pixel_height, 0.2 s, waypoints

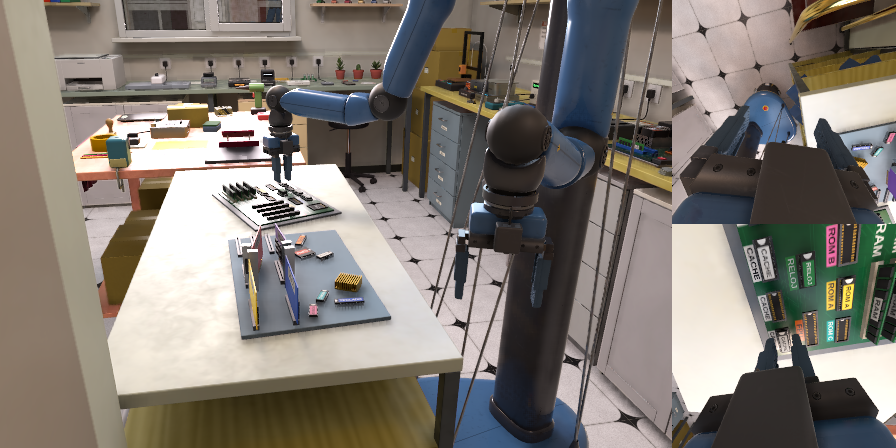R -157 437 1493, 0 100 0, -86 0 -51, 23. L 228 363 660, -1 100 -1, -98 -1 22, 94. Base. Camera 477, 0 37 93, 100 0 0

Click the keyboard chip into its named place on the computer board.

R282171057500504500503 L497291114 B500500500
